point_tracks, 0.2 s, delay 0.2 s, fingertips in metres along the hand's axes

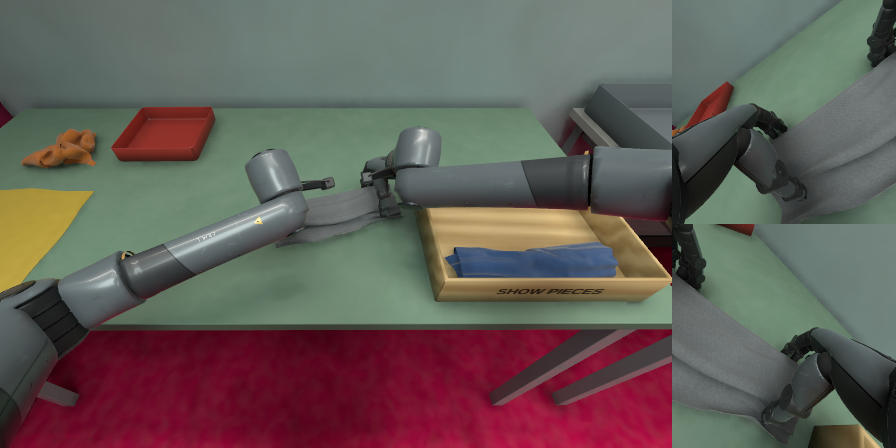R 94 -64 739, -1 67 74, -27 -72 64, 82, tips 16 -3 124, 28 96 125, 6 96 125, -17 96 121. L -107 -25 704, 2 66 75, 27 72 -64, 82, tips 17 3 124, 28 -96 125, 6 -96 125, -17 -96 121. Base. Head 0 49. Camera 535, 0 -66 -75
0: (380.4, 153.4, 0.650)
1: (382.6, 210.8, 0.706)
2: (367.3, 182.1, 0.772)
3 thumb: (0.016, -0.003, 0.124)
4 index: (0.028, 0.096, 0.125)
5 middle: (0.006, 0.096, 0.125)
6 ring: (-0.017, 0.096, 0.121)
10: (279.3, 169.6, 0.614)
11: (291.4, 228.3, 0.671)
12: (283.4, 196.8, 0.737)
13 thumb: (0.017, 0.003, 0.124)
14 index: (0.028, -0.096, 0.125)
15 middle: (0.006, -0.096, 0.125)
16 ring: (-0.017, -0.096, 0.121)
base: (0.000, 0.000, 0.000)
head: (0.002, 0.849)

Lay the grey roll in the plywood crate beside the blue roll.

0: (380.4, 153.7, 0.651)
1: (382.5, 210.9, 0.708)
2: (367.4, 182.4, 0.773)
3 thumb: (0.016, -0.002, 0.123)
10: (279.5, 170.4, 0.616)
11: (291.6, 228.8, 0.673)
12: (283.6, 197.4, 0.738)
16 ring: (-0.017, -0.097, 0.121)
head: (0.003, 0.848)
